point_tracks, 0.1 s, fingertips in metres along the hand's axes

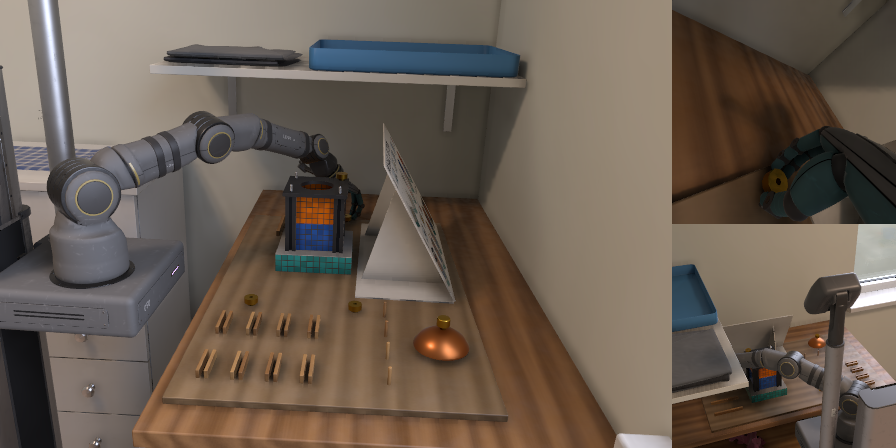R 26 -22 1585, -3 94 34, 89 -13 45, 23, tips 13 22 105, 20 57 106, 5 58 105. Base. Camera 1344, 3 -94 -34
0: (346.8, 170.0, 1.545)
1: (337.7, 215.7, 1.576)
2: (352.4, 213.7, 1.595)
3 thumb: (0.013, 0.022, 0.105)
4 index: (0.020, 0.057, 0.106)
5 middle: (0.005, 0.058, 0.105)
base: (0.000, 0.000, 0.000)

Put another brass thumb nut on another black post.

0: (346.8, 170.4, 1.546)
1: (340.9, 215.7, 1.580)
2: (349.3, 214.5, 1.592)
3 thumb: (0.013, 0.027, 0.105)
4 index: (0.020, 0.051, 0.106)
5 middle: (0.005, 0.053, 0.105)
